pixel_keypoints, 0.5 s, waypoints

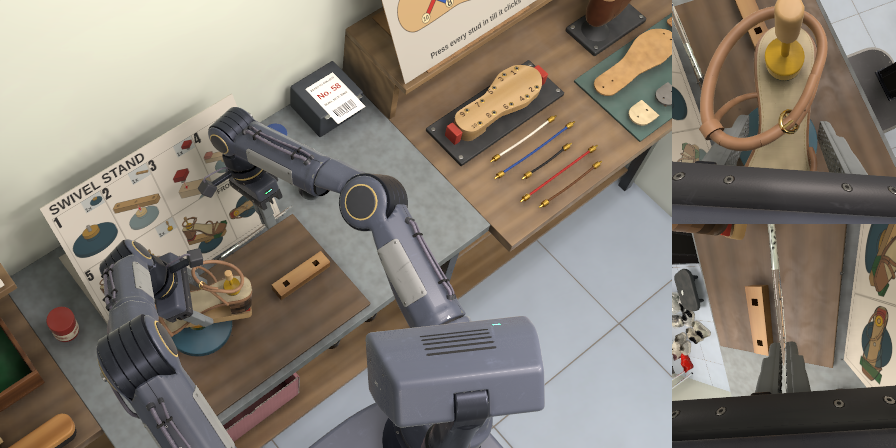R -133 -9 1891, 24 71 67, -62 -42 67, 4. L -249 145 1805, 46 33 82, 20 86 -46, 70. Base. Camera 2590, 4 -48 -88

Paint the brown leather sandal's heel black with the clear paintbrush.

R413424500434495501429489499 L328587500368633505364595495 B500500500
